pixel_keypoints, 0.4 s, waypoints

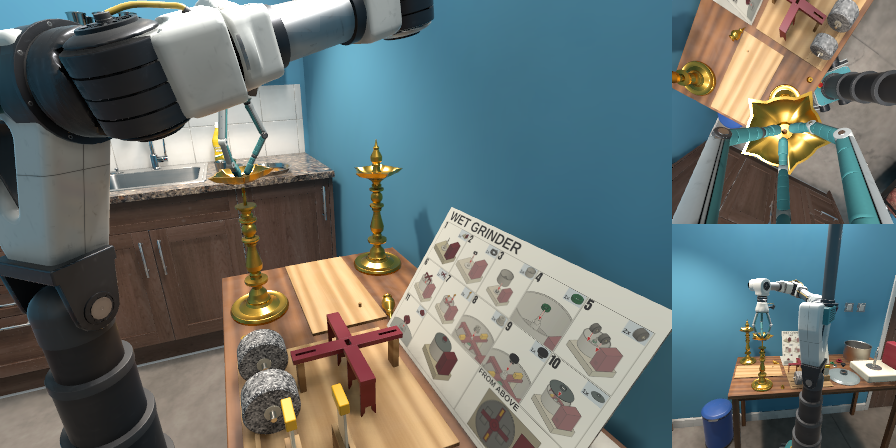R -209 -115 798, 5 94 35, -95 16 -27, 14, tips 0 -11 197, 13 7 199, -12 6 199. Base. Camera 509, -5 -94 -35

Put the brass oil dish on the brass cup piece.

R397338500411422498398424500t500518493i473485488m527486488
